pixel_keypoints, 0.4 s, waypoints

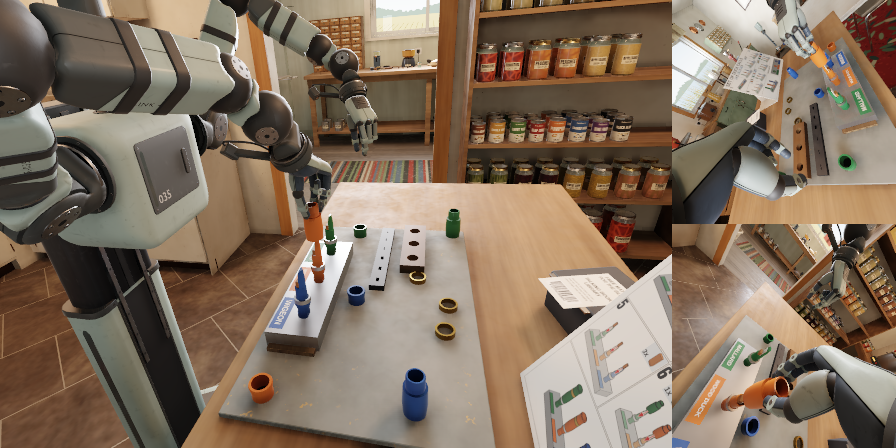R -43 -27 653, 6 89 45, 51 -42 75, 19, tips 12 23 104, 20 55 105, 6 55 105, -9 36 47. L 57 -176 870, 8 88 46, -37 -40 84, 15, tips 13 -20 105, 12 -59 106, 5 -36 62, -8 -34 56. Base. Camera 460, -8 -89 -45

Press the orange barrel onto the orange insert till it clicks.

R470387510472490518479482501t501509498i499496499m500496498r500500500 L521307500519384504528390497t500500500i500500500m500500500r500500500 B500500500
